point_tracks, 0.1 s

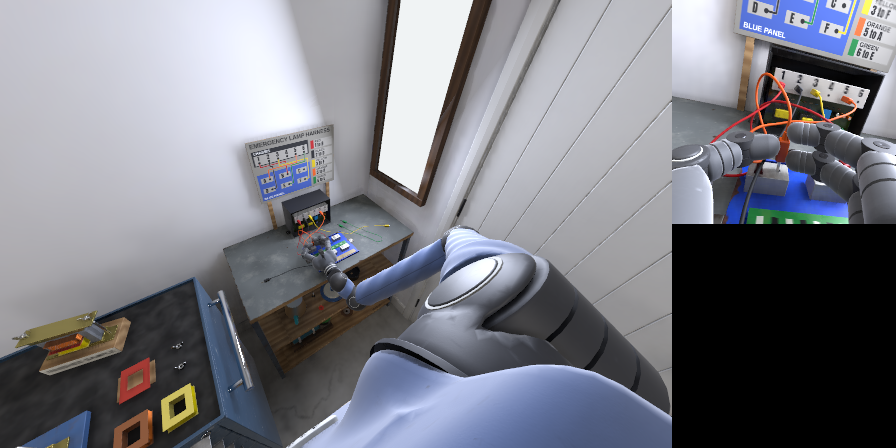R -114 87 1080, -48 -56 67, 86 -44 25, 5, tips 0 -16 158, 15 12 159, -15 12 160. Base. Head -41 41. Camera 1643, 0 -75 -66
0: (322.4, 257.6, 1.000)
1: (309.0, 242.3, 1.077)
2: (313.6, 239.9, 1.084)
3: (0.000, -0.016, 0.158)
4: (0.015, 0.012, 0.159)
5: (-0.015, 0.012, 0.160)
base: (0.000, 0.000, 0.000)
head: (-0.718, 0.721)

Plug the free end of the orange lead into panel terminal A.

0: (322.3, 257.4, 1.003)
1: (309.4, 242.0, 1.082)
2: (313.1, 240.1, 1.087)
3: (0.000, -0.014, 0.157)
4: (0.015, 0.011, 0.159)
5: (-0.015, 0.010, 0.159)
